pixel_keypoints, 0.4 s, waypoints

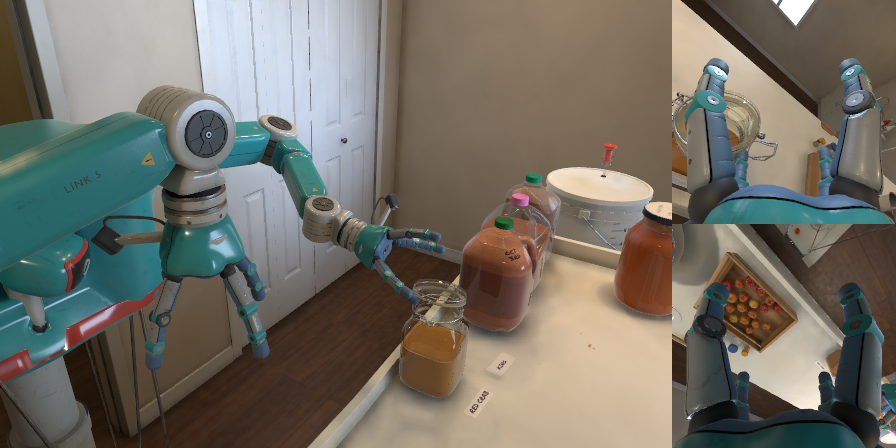R -135 106 548, 0 90 43, 58 -35 73, 126, tips 0 -73 123, 72 0 123, 0 72 123, -72 0 123. L 152 78 883, 84 41 -35, 14 -79 -59, 126, tips 0 73 123, 73 0 123, 0 -74 122, -73 0 123. Camera 720, 0 -91 -43

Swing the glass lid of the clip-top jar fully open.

R362494500 L536492503606484503585580503t500500500i500500500m500503502
